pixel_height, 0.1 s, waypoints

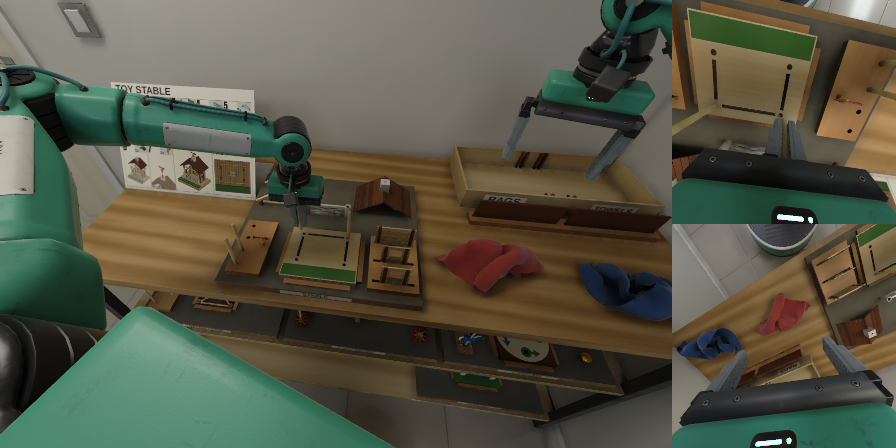R 338 260 387, 0 100 1, -90 0 44, 110. L -86 485 474, -1 100 0, -99 -1 14, 7. Camera 573, 0 72 69, 100 0 0

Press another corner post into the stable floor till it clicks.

R549159314499500500500 L302223074500500500493
